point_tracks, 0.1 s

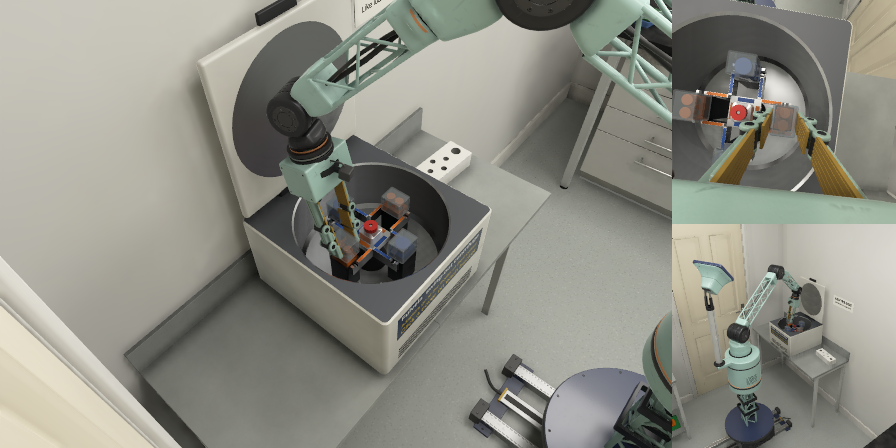R 15 36 1158, 26 74 62, -66 60 -45, 43. Base. Camera 1167, -6 -64 -77
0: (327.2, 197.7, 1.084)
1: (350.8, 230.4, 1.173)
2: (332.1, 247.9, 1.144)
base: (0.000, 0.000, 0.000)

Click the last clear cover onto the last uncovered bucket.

0: (327.9, 202.2, 1.095)
1: (349.6, 235.6, 1.181)
2: (334.0, 250.3, 1.157)
